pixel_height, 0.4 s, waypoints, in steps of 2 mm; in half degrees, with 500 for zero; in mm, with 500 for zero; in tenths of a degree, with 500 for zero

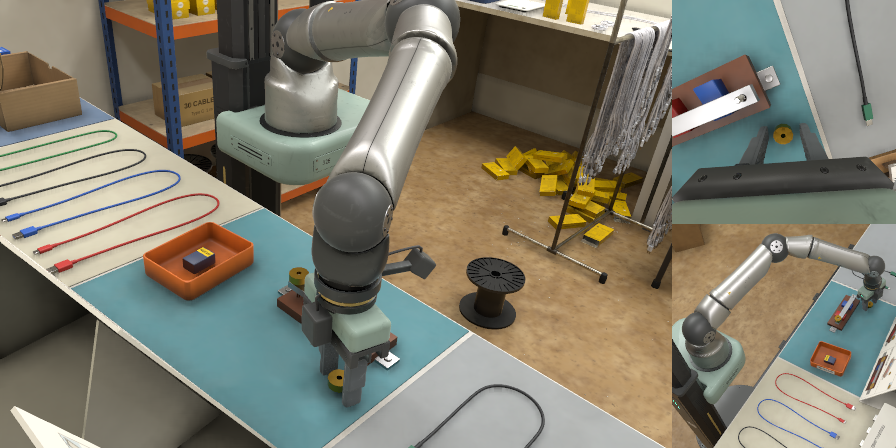R 33 521 511, 0 100 0, 47 0 -88, 44. Base. Camera 1337, 3 52 85, 100 -5 0

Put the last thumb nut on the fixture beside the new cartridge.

R339378408500500500458 B500500500
